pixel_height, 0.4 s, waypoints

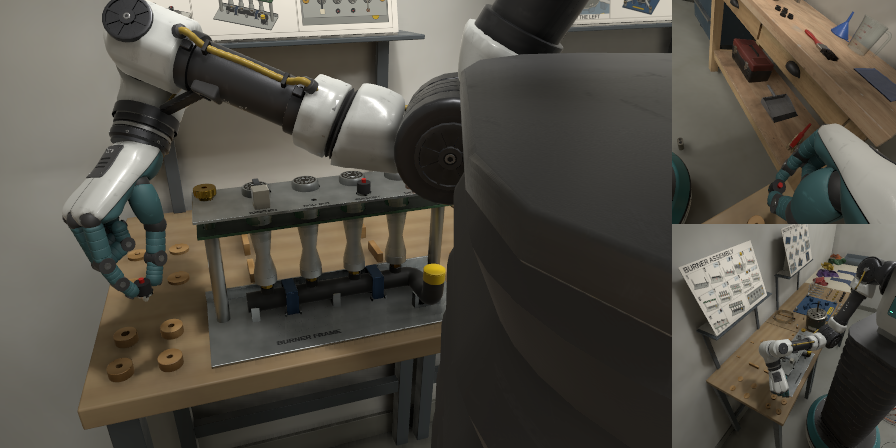R -204 263 417, 18 97 -14, -60 0 -80, 4, tips 16 33 124, 16 59 125, 7 45 63, -10 43 56, -22 42 51. Base. Camera 393, -1 44 90, 100 2 0

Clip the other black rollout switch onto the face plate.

R249199204499499499496t502514496i502488496m500500500r500499500l500500500
